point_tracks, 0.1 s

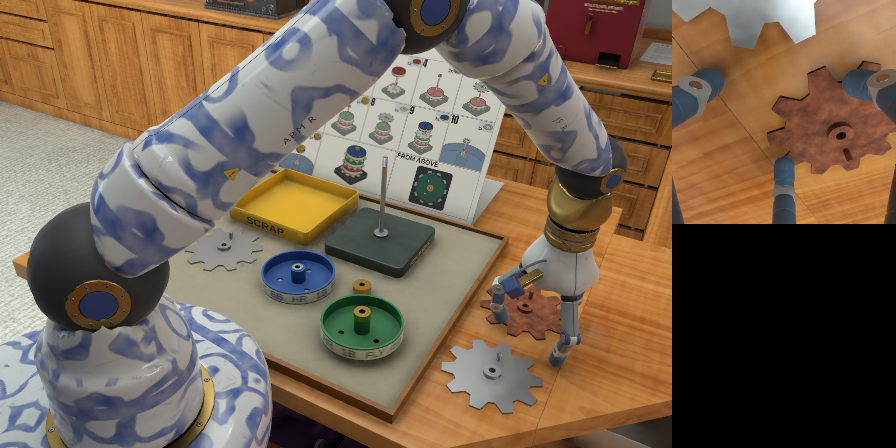R 278 137 832, -1 81 59, -9 -59 80, 89, tips 0 -53 147, 45 27 146, -45 26 146. Base. Camera 572, 1 -85 -53
0: (561.9, 256.1, 0.761)
1: (556.5, 356.0, 0.788)
2: (527.3, 297.1, 0.876)
3: (0.000, -0.053, 0.147)
4: (0.045, 0.027, 0.146)
5: (-0.045, 0.026, 0.146)
base: (0.000, 0.000, 0.000)

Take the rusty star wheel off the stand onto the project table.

0: (566.5, 238.0, 0.747)
1: (560.6, 339.9, 0.775)
2: (530.9, 282.2, 0.861)
3: (0.000, -0.051, 0.147)
